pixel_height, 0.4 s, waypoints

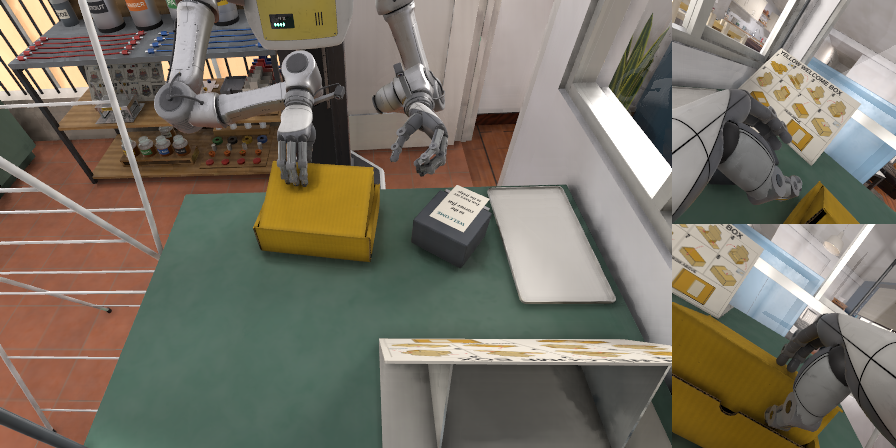R -111 574 657, -1 89 -45, -14 -44 -88, 52, tips 13 14 134, 25 83 135, 7 83 135, -12 80 131. L 109 539 648, -58 32 -75, -76 12 64, 43, tips 14 -21 134, 25 -80 135, 6 -81 135, -11 -81 131. Base. Camera 690, -5 75 66, 100 7 0

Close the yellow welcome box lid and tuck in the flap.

R304177105513500498496t499504500i500501500m500499500r500500500 L407159151500500500501t500501500i500500500m500500500r500500500 B500500500
